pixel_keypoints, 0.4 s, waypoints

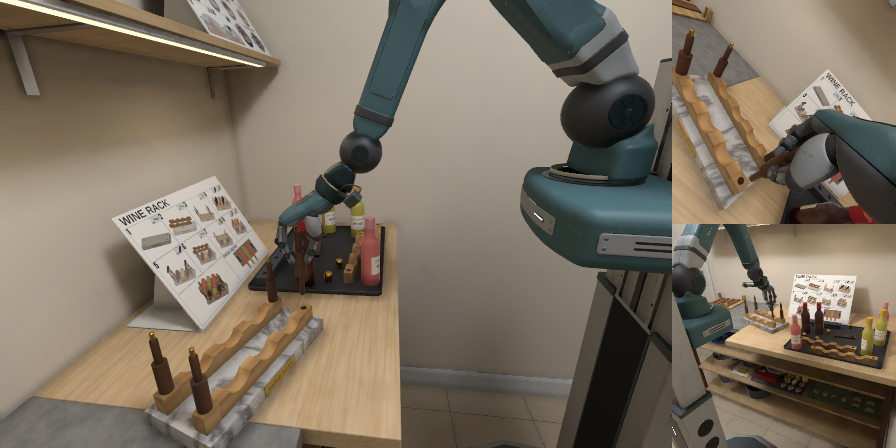R -71 65 667, 0 93 37, -100 -4 9, 14, tips 15 33 124, 21 63 125, 3 62 125. Base. Camera 462, -4 -94 -34

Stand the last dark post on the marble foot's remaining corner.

R461478503469563504459563502t500511497i499493497m500495498 B500500500
